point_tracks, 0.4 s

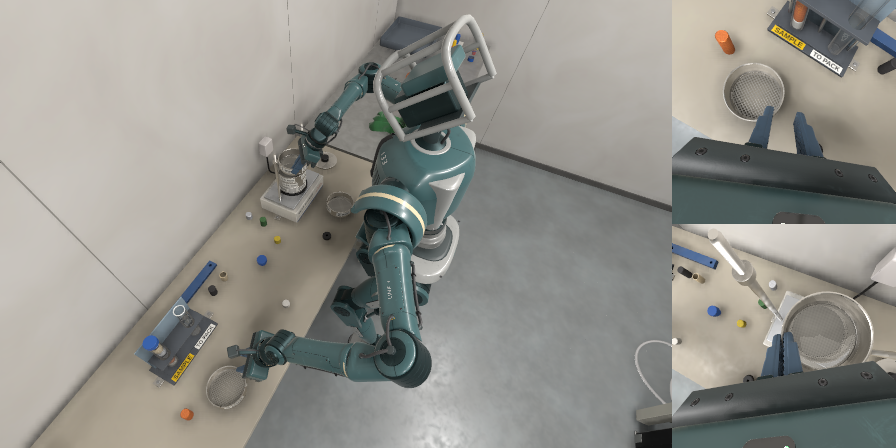R -141 -188 1214, -54 57 62, -18 -79 58, 3. L -249 371 948, -60 43 68, 11 -80 60, 30. Base. Camera 1085, 4 -59 -81
0: (311.5, 143.7, 1.140)
1: (294.5, 170.9, 1.207)
2: (293.8, 166.1, 1.221)
10: (263.0, 352.9, 0.867)
11: (244.9, 351.5, 0.962)
12: (240.1, 370.5, 0.933)
base: (0.000, 0.000, 0.000)

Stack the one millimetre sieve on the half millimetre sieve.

0: (308.4, 146.3, 1.155)
1: (291.7, 172.6, 1.223)
2: (291.0, 168.4, 1.235)
10: (263.2, 352.8, 0.866)
11: (245.0, 351.5, 0.962)
12: (240.2, 370.4, 0.933)
